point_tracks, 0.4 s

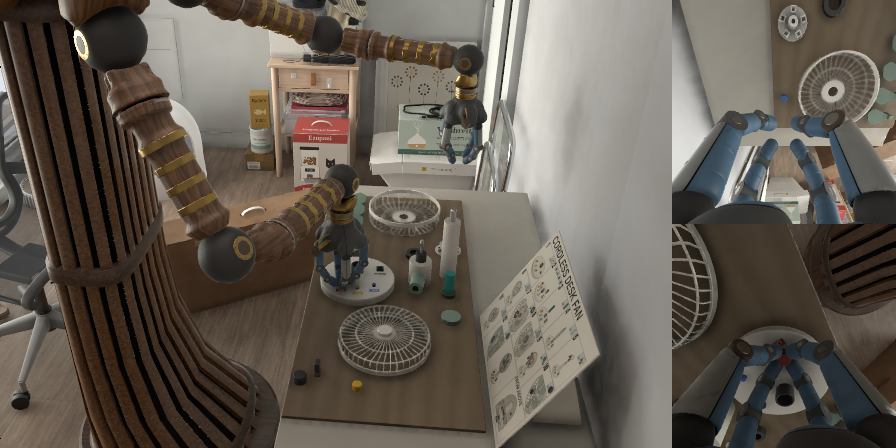R 14 141 1804, 0 86 51, -18 -51 84, 15, tips 0 -17 178, 17 0 178, 0 17 178, -17 0 178. L 356 -199 2042, 0 86 51, -77 33 -54, 33, tips 0 26 179, 26 0 178, 0 -26 178, -27 0 178. Base. Camera 1886, 0 -86 -52
0: (340.5, 238.5, 1.742)
1: (341.7, 282.2, 1.789)
2: (339.2, 274.5, 1.818)
3: (0.000, -0.017, 0.178)
4: (0.017, 0.000, 0.178)
5: (0.000, 0.017, 0.178)
6: (-0.017, 0.000, 0.178)
10: (462.0, 115.5, 1.981)
11: (451.8, 156.8, 2.028)
12: (464.3, 151.8, 2.057)
13: (0.000, 0.026, 0.179)
14: (0.026, 0.000, 0.178)
15: (0.000, -0.026, 0.178)
16: (-0.027, 0.000, 0.178)
base: (0.000, 0.000, 0.000)

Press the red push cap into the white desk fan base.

0: (340.2, 242.3, 1.747)
1: (340.9, 284.1, 1.800)
2: (339.5, 279.6, 1.817)
3: (0.000, 0.012, 0.157)
4: (-0.025, 0.001, 0.143)
5: (-0.001, -0.025, 0.143)
6: (0.025, -0.001, 0.143)
10: (462.0, 115.5, 1.981)
11: (451.8, 156.8, 2.028)
12: (464.4, 151.7, 2.057)
13: (0.000, 0.027, 0.179)
14: (0.027, 0.000, 0.178)
15: (0.000, -0.027, 0.178)
